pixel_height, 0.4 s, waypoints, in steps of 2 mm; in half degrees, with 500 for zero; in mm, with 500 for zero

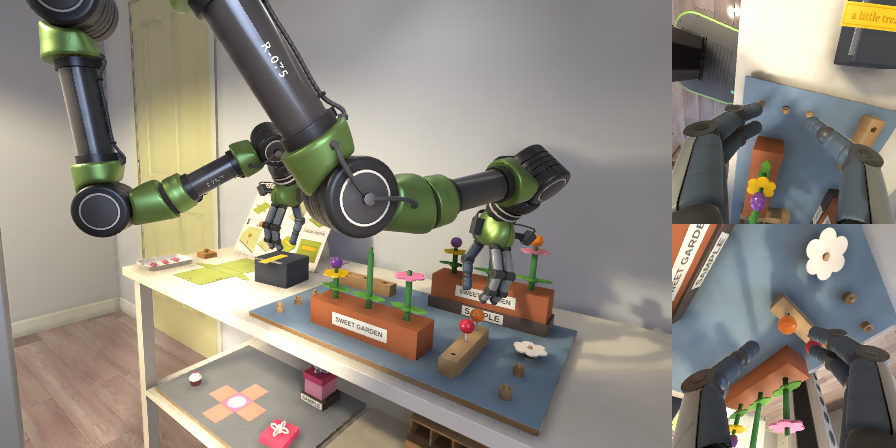R 278 231 691, -17 98 -4, 22 0 -98, 54, tips 0 -36 145, 12 35 146, -12 35 147. L -117 189 882, -7 100 4, 51 0 86, 47, tips 0 33 145, 12 -31 147, -12 -32 147. Camera 1114, 0 16 99, 100 -3 0

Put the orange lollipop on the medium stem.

R476307423500500500485t500508500i500492500m500492500 L284240462500500500501t500500500i500500500m500500500
